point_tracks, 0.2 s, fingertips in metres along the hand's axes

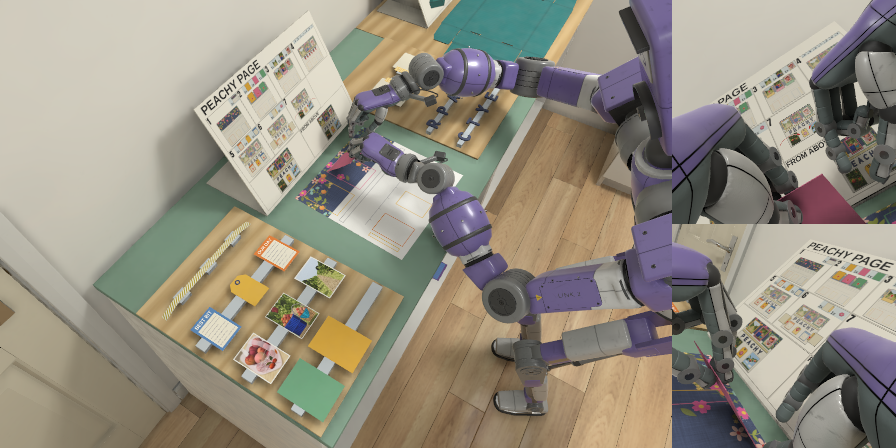R 57 -228 1235, -36 73 57, -90 -11 -43, 9, tips 15 29 124, 15 63 126, 6 44 75, -10 40 66. L 51 -171 1184, -57 6 82, 61 70 37, 0, tips 15 -40 125, 24 -52 126, 6 -52 126, -10 -41 61. Base. Camera 947, 0 -57 -82
0: (377.0, 91.1, 1.166)
1: (362.5, 134.2, 1.241)
2: (352.3, 132.0, 1.228)
3 thumb: (0.015, 0.029, 0.124)
4 index: (0.015, 0.063, 0.126)
5 middle: (0.006, 0.044, 0.075)
6 ring: (-0.010, 0.040, 0.066)
10: (388.4, 143.3, 1.085)
11: (358.3, 155.9, 1.188)
12: (353.4, 149.7, 1.180)
13 thumb: (0.015, -0.040, 0.125)
14 index: (0.024, -0.052, 0.126)
15 middle: (0.006, -0.052, 0.126)
16 ring: (-0.010, -0.041, 0.061)
base: (0.000, 0.000, 0.000)

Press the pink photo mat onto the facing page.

0: (366.8, 96.3, 1.165)
1: (353.2, 139.1, 1.240)
2: (342.8, 137.0, 1.228)
4 index: (0.015, 0.064, 0.126)
5 middle: (0.006, 0.043, 0.075)
10: (391.7, 150.2, 1.094)
11: (361.6, 162.1, 1.196)
12: (356.7, 156.0, 1.189)
13 thumb: (0.015, -0.045, 0.123)
14 index: (0.023, -0.049, 0.125)
15 middle: (0.006, -0.050, 0.125)
